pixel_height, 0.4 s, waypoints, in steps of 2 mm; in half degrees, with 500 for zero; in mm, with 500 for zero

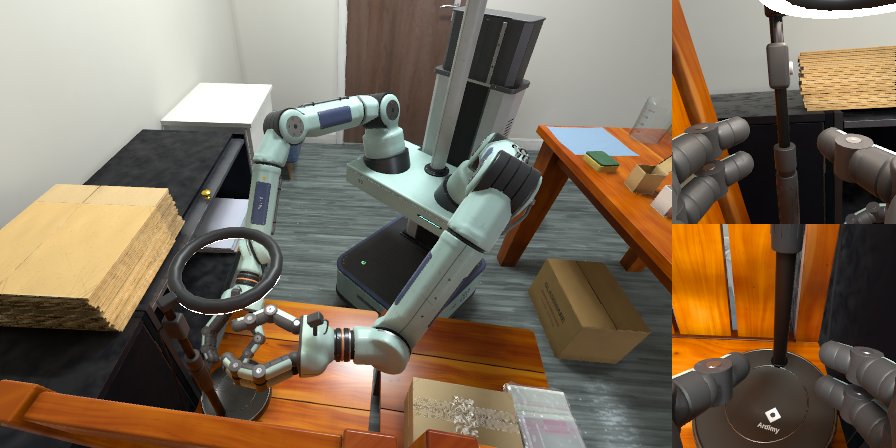R -254 798 423, -14 44 -89, -99 0 15, 53, tips 0 -39 177, 15 37 178, -15 37 178. L -172 575 330, -100 -3 -2, -2 0 100, 52, tips 0 38 177, 15 -37 178, -15 -37 178. Camera 1372, 1 65 76, 100 -1 0

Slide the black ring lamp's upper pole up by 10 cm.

R223374283500500500484t500509500i500492500m500492500 L216343399500500500482t500490500i500508500m500508500
